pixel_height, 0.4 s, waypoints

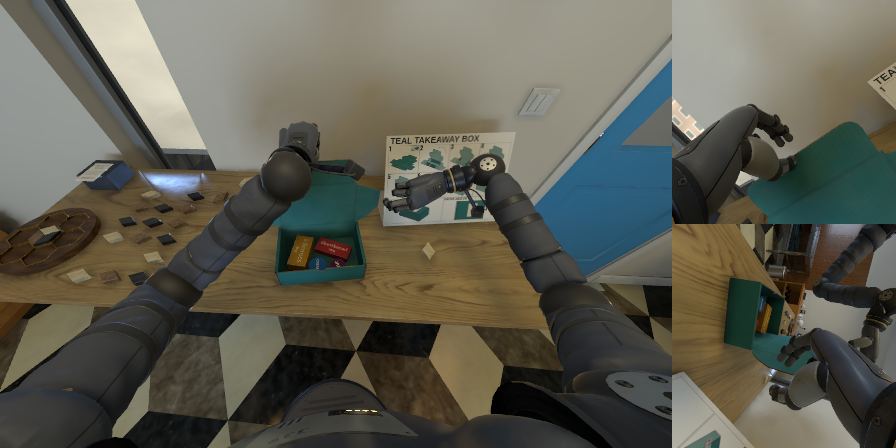R 165 433 469, -56 57 59, -73 0 -69, 35, tips 15 22 124, 24 72 125, 6 72 125, -10 40 66, -22 39 60. L -56 293 468, 1 79 61, 0 61 -79, 20, tips 15 -29 125, 24 -64 126, 6 -65 126, -10 -40 66, -21 -39 59. Base. Head -6 49. Camera 615, 0 76 65, 100 0 0

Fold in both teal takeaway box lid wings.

R393198183t500500501i501500500m500500500r500500500l501501499 L313170285518501500501t500500500i500500500m500500500r500500500l500500499
